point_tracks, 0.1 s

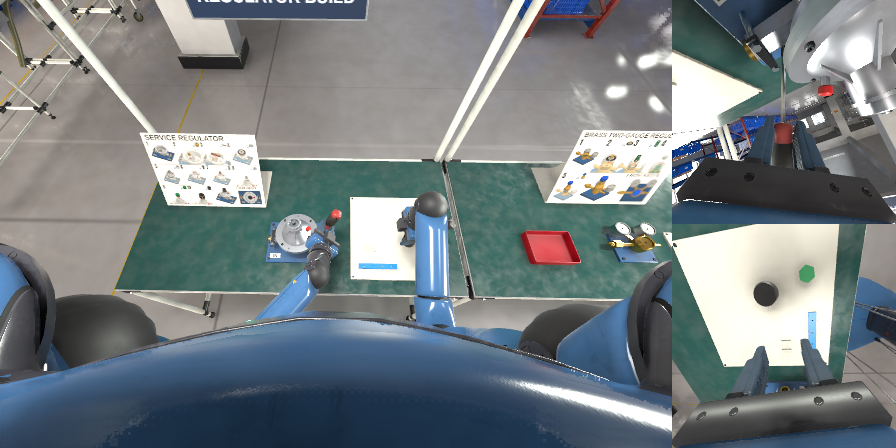R 223 34 842, -5 35 94, 6 94 -35, 46. L -33 11 882, 10 -57 81, -78 -55 -30, 28. Base. Camera 942, 0 -45 -89
0: (415.6, 220.3, 0.730)
1: (401.5, 224.0, 0.854)
2: (404.6, 243.3, 0.831)
10: (320.5, 249.1, 0.784)
11: (319.9, 222.2, 0.875)
12: (330.9, 229.9, 0.889)
base: (0.000, 0.000, 0.000)

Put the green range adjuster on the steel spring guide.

0: (425.2, 229.4, 0.753)
1: (410.8, 232.7, 0.877)
2: (414.2, 251.5, 0.852)
10: (320.3, 248.9, 0.784)
11: (322.8, 224.2, 0.878)
12: (327.4, 227.4, 0.884)
